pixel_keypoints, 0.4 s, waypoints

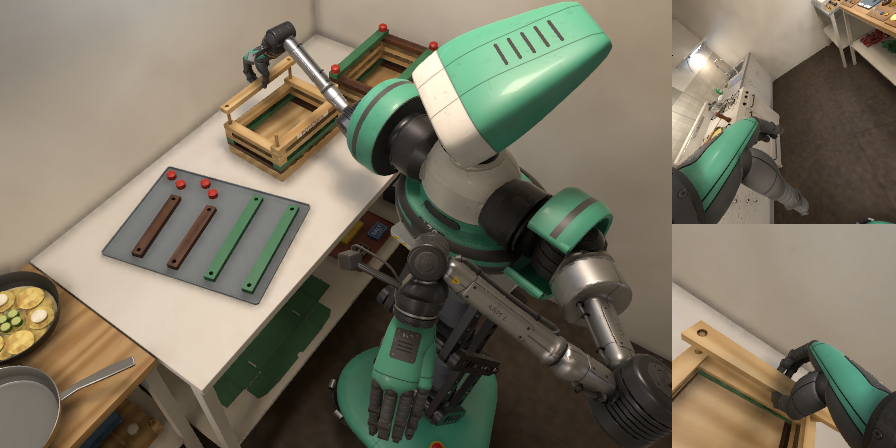R -229 -424 1730, 4 62 78, -78 -47 42, 25, tips 15 27 124, 24 67 126, 6 67 125, -10 43 56, -20 37 57. L 76 239 828, 4 64 77, 33 -73 59, 96, tips 15 12 123, 21 -106 124, 4 -106 125, -13 -107 122, -28 -104 102. Base. Camera 1244, -3 -63 -77

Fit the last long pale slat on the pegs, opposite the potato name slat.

R419250515427304516421297512t501519494i499490497m499491497r499499500l501501500 L555688500 B500500500
